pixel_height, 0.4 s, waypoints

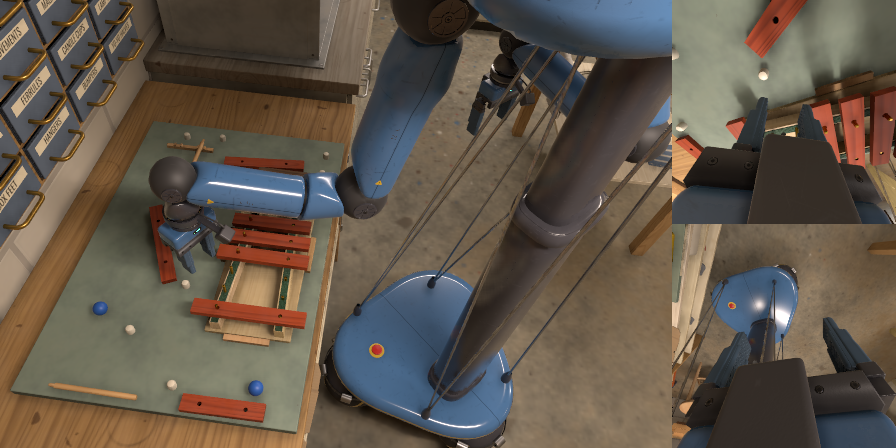R 412 803 962, 0 100 0, 83 0 56, 94. L -236 829 553, 1 100 -1, 62 0 79, 41. Base. Camera 930, 3 79 61, 100 -4 0

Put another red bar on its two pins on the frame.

R487120127 L165230076501549501503 B500500500
